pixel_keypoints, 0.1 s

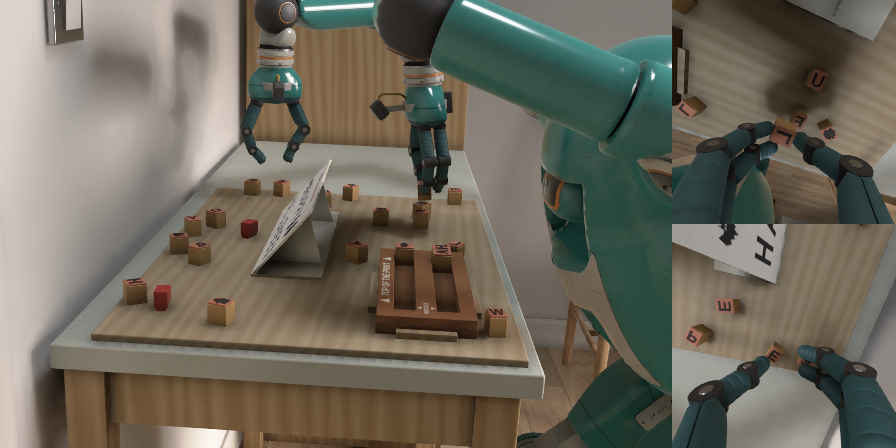R -105 -121 1467, -3 96 28, -98 2 -19, 30, tips 0 -24 146, 12 23 147, -12 23 147. L 138 -64 1304, 7 96 27, -23 -25 94, 17, tips 0 18 145, 12 -19 146, -12 -14 146. Base. Camera 382, 3 -96 -28

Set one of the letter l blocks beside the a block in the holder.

R439288500454393500422393500t500500500i500500500m500500500 L586324455594443454593451456t500498499i500503499m500499500 B500500500
